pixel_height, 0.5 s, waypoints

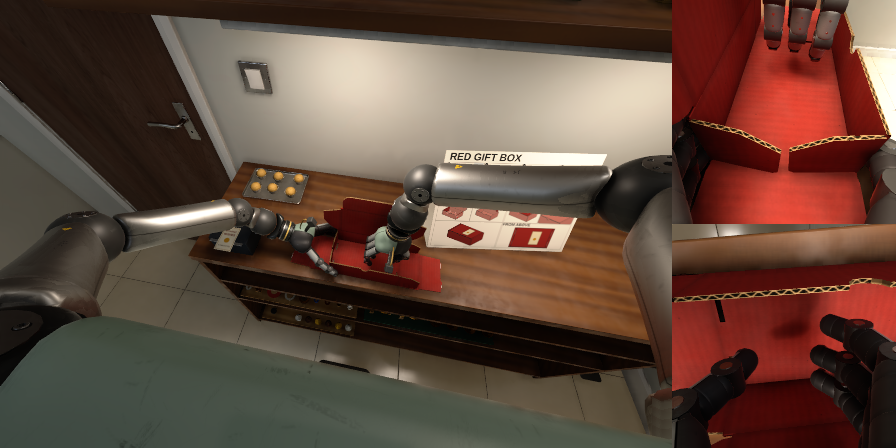R 138 657 339, -7 100 6, -98 -8 19, 39, tips 0 -29 145, 23 35 149, 0 28 146, -23 28 146. L 3 674 371, 89 43 -16, -18 1 -98, 117, tips 0 72 146, 23 -66 147, 0 -63 147, -23 -64 147. Base. Head 11 55. Camera 706, 0 82 57, 100 0 0

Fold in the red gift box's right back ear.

R411261064529464544501t500500500i500493497m500500500r500500500 L336250031499500500485t500490503i500499500m500510502r500513503 B500500500 E499499
